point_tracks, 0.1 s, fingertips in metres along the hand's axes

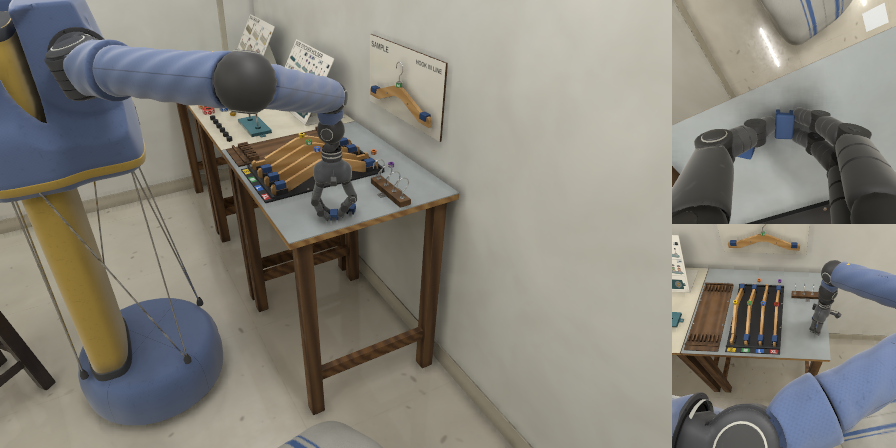R -6 -38 1552, 3 84 54, -100 2 3, 18, tips 0 -21 176, 15 21 178, -15 20 178. Base. Camera 1651, -4 -84 -54
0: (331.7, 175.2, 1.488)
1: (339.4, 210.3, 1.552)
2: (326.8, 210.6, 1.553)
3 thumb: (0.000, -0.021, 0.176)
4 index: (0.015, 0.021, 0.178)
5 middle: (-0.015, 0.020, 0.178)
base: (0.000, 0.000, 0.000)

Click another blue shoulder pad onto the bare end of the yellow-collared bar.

0: (331.3, 169.7, 1.480)
1: (336.7, 205.2, 1.544)
2: (328.8, 205.4, 1.544)
3 thumb: (0.000, -0.003, 0.168)
4 index: (0.015, 0.007, 0.173)
5 middle: (-0.015, 0.005, 0.173)
